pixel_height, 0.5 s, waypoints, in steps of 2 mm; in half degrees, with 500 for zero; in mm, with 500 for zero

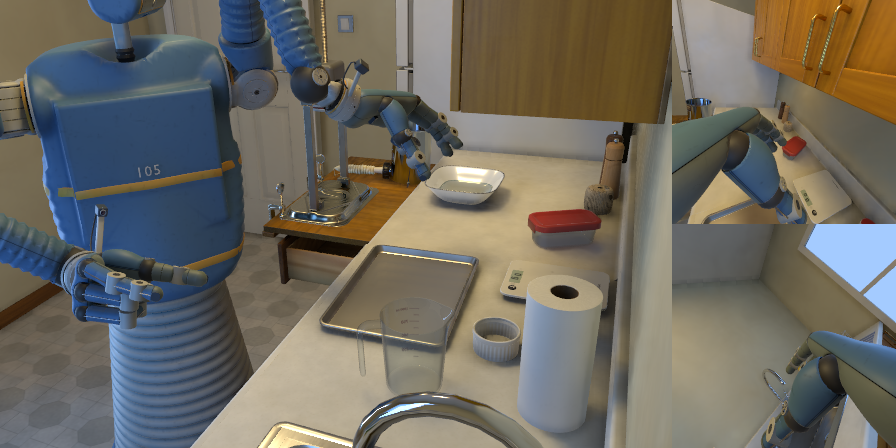R -287 495 887, 97 5 -24, -21 -35 -91, 83, tips 27 -1 201, 26 148 199, 11 70 120, -18 64 106. L 194 441 1313, 61 73 -30, -52 8 -85, 126, tips 27 1 201, 41 -151 200, 11 -150 200, -19 -65 106. Camera 1653, -2 41 91, 100 5 0

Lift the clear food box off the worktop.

R221257584506508548497t500503497i500499501m500501500r500501500 L456171577530466507491t500495498i500505500m500504500r500500499
